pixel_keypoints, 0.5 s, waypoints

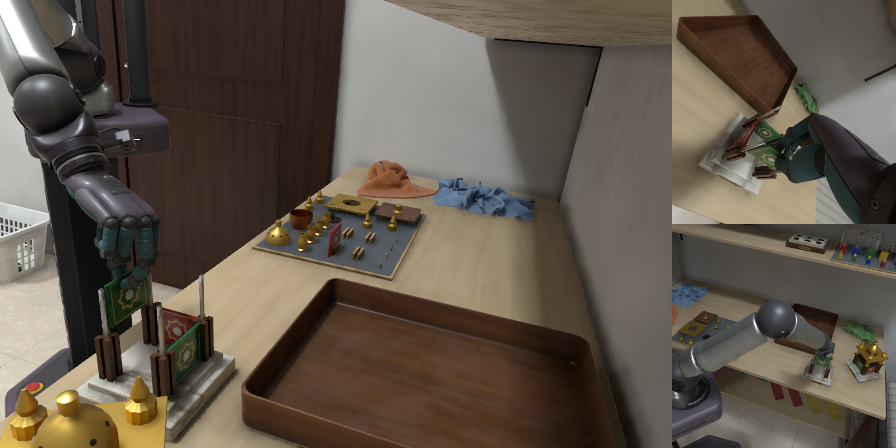R -268 68 618, -10 98 17, 94 14 -31, 0, tips 14 38 124, 24 53 125, 6 54 125, -11 43 56, -22 42 51. Camera 472, 8 -93 -37

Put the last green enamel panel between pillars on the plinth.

R296453509288588507297591509t500508497i499496499m501497498r500500500l501499501
